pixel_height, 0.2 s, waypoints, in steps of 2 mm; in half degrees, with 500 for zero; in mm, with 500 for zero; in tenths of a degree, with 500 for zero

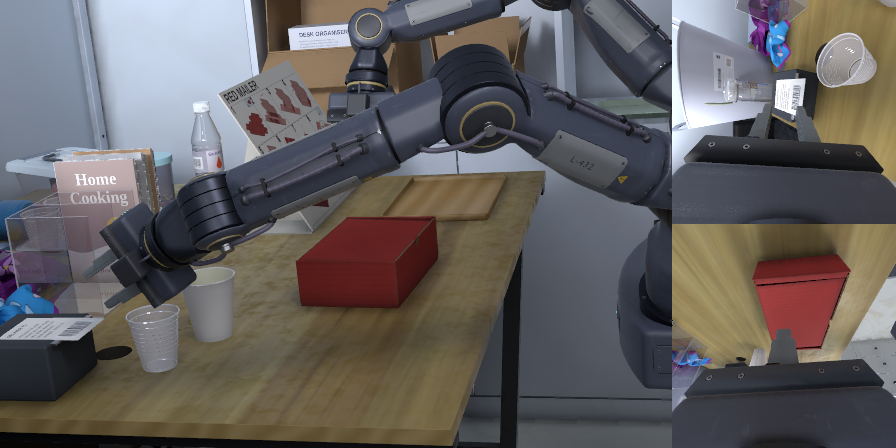R 1 386 1732, -16 91 -39, 94 3 -33, 0. L -326 405 1310, -72 48 51, 49 86 -12, 34. Base. Camera 1296, -3 26 96, 100 10 0

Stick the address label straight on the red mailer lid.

R360169455500500500501 L102308430502500510500 B500500500
